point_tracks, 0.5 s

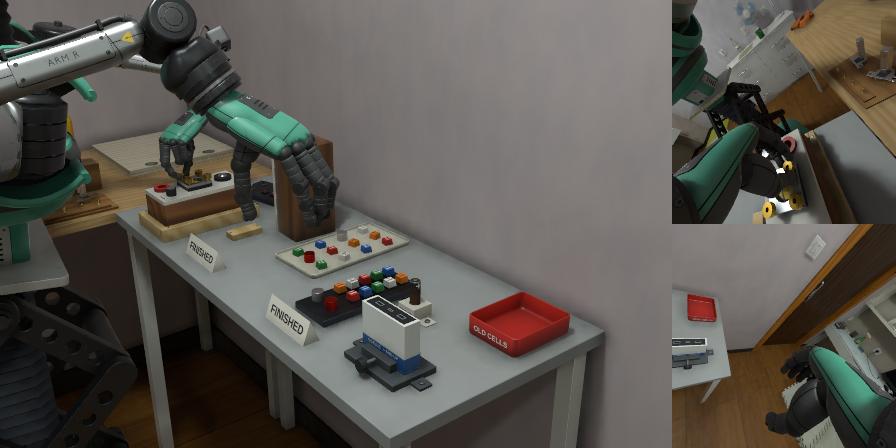R -57 -15 824, 4 93 38, 98 3 -19, 60, tips 15 9 124, 21 84 125, 4 84 125, -12 85 122, -27 87 109. L -343 -115 1673, 3 92 38, 72 -28 64, 10, tips 14 -34 125, 24 -59 125, 6 -58 126, -10 -43 56, -22 -42 51. Base. Camera 645, -3 -92 -39
0: (274.1, 100.2, 0.779)
1: (246.8, 208.1, 0.832)
2: (318.1, 210.3, 0.817)
3: (0.015, 0.009, 0.124)
4: (0.021, 0.084, 0.125)
5: (0.004, 0.084, 0.125)
6: (-0.012, 0.085, 0.122)
7: (-0.027, 0.087, 0.109)
10: (173.6, 117.4, 1.628)
11: (185.2, 169.1, 1.683)
12: (173.7, 172.3, 1.664)
13: (0.014, -0.034, 0.125)
14: (0.024, -0.059, 0.125)
15: (0.006, -0.058, 0.126)
16: (-0.010, -0.043, 0.056)
17: (-0.022, -0.042, 0.051)
base: (0.000, 0.000, 0.000)

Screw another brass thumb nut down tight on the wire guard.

0: (273.3, 99.8, 0.779)
1: (245.9, 207.8, 0.832)
2: (317.6, 210.0, 0.817)
4: (0.021, 0.085, 0.126)
5: (0.004, 0.085, 0.125)
10: (173.3, 117.5, 1.629)
11: (187.4, 168.5, 1.688)
12: (170.9, 173.0, 1.661)
13: (0.015, -0.026, 0.124)
14: (0.024, -0.066, 0.125)
15: (0.005, -0.067, 0.125)
16: (-0.010, -0.042, 0.058)
17: (-0.022, -0.041, 0.052)
